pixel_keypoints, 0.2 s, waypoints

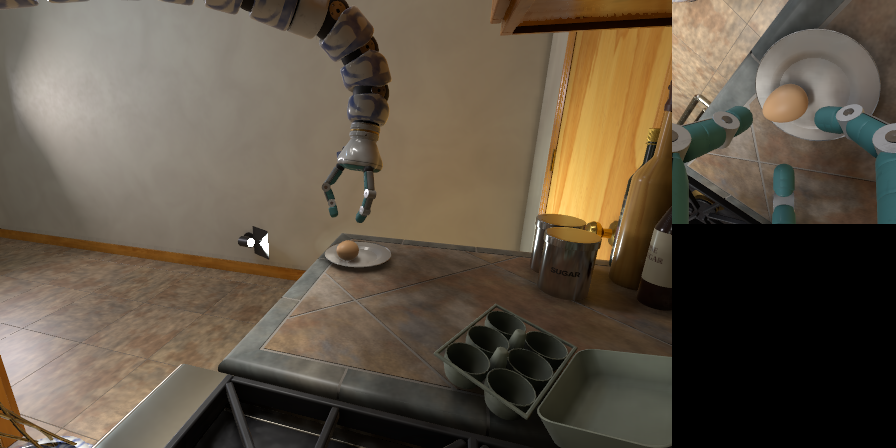R 33 -22 771, -15 98 9, 99 16 -6, 54, tips 0 -35 147, 30 17 147, -30 17 146. Camera 318, -1 -95 -31

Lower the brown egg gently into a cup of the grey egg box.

R519404521494487512533494506i500500500m500500500
